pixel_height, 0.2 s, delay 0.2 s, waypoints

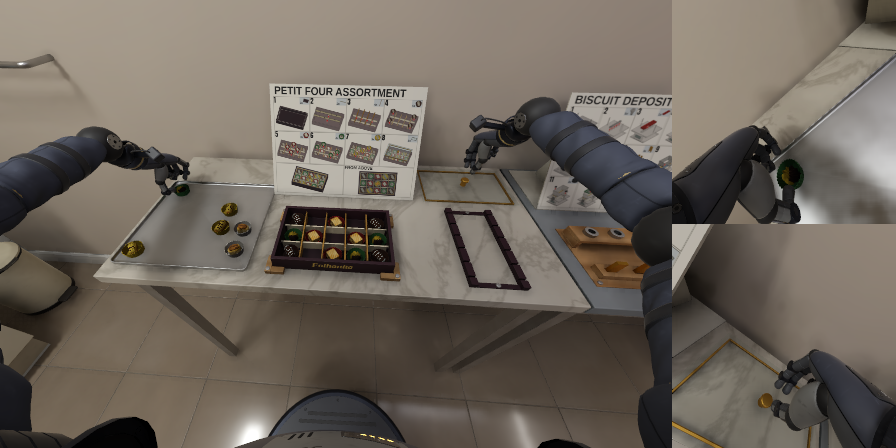R 404 408 596, 0 100 1, 7 -1 100, 14, tips 15 32 124, 24 62 125, 7 61 125, -10 40 66, -21 39 59. L -473 458 568, 0 100 0, -16 0 -99, 29, tips 16 -17 107, 16 -77 108, 6 -44 74, -10 -40 66, -21 -39 60. Base. Head 2 48. Camera 485, 0 74 67, 100 0 0

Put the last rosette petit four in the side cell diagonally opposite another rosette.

R471166077500499500499t500500500i501500500m500500500r500500499l500500500 L180186022500500500499t500499500i500500500m500500500r500500499l500500500 B500500500 E497502
